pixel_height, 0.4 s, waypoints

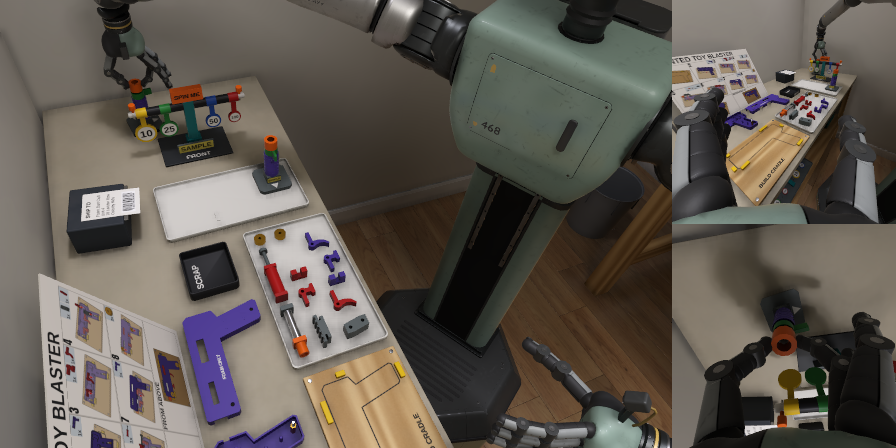R -442 758 1089, 0 100 4, 95 -1 33, 22, tips 0 -20 143, 23 81 144, 0 19 145, -23 78 145. L 296 650 288, -86 7 50, 51 10 85, 126, tips 0 76 145, 23 -74 147, 0 -74 147, -23 -74 147. Base. Camera 893, 5 75 65, 100 -7 0

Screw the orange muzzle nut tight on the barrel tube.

R134083129500570503485t500532483i500500500m500453468r500499500 L518386242 B500500500
